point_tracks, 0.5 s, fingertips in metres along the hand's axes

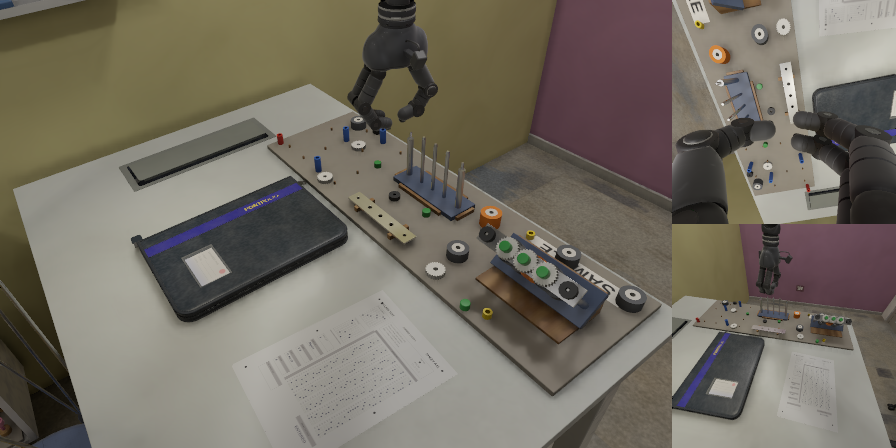R 104 -187 919, 4 76 64, -94 25 -24, 19, tips 0 -22 159, 15 20 160, -15 20 160. Base. Camera 705, -7 -76 -65
0: (394.2, 56.0, 0.842)
1: (401.6, 118.3, 0.924)
2: (382.2, 122.6, 0.915)
3 thumb: (0.000, -0.022, 0.159)
4 index: (0.015, 0.020, 0.160)
5 middle: (-0.015, 0.020, 0.160)
base: (0.000, 0.000, 0.000)

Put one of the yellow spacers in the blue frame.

0: (466.9, 73.7, 0.826)
1: (467.6, 135.1, 0.908)
2: (450.3, 141.0, 0.896)
3 thumb: (0.000, -0.022, 0.158)
